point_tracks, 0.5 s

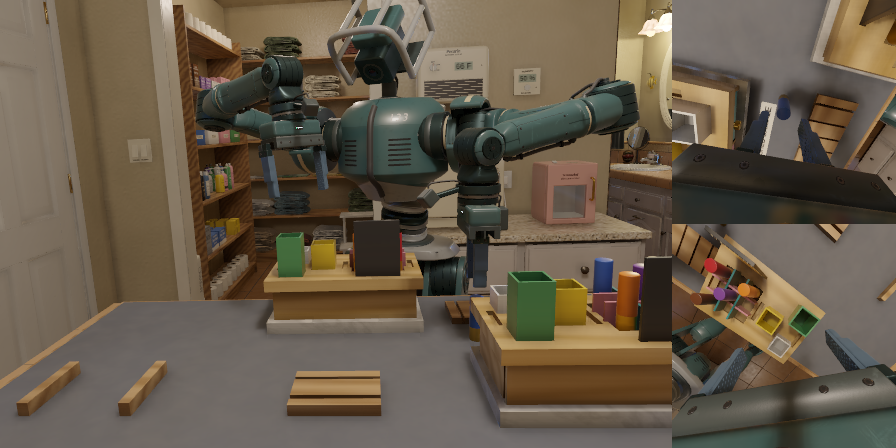R -68 -68 920, 14 98 10, -70 17 -69, 110. L 231 85 815, 4 98 19, 7 -19 98, 41. Base. Camera 365, -4 -98 -18
0: (288.7, 121.6, 0.908)
1: (323.4, 182.4, 0.965)
2: (270.6, 190.7, 0.875)
10: (476.7, 202.2, 0.792)
11: (471.7, 269.1, 0.845)
12: (479.5, 279.9, 0.785)
base: (0.000, 0.000, 0.000)

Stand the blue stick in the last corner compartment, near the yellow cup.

0: (228.5, 125.7, 0.922)
1: (257.7, 185.8, 0.996)
2: (210.3, 194.1, 0.887)
10: (476.8, 202.1, 0.792)
11: (471.8, 268.9, 0.845)
12: (479.6, 279.8, 0.785)
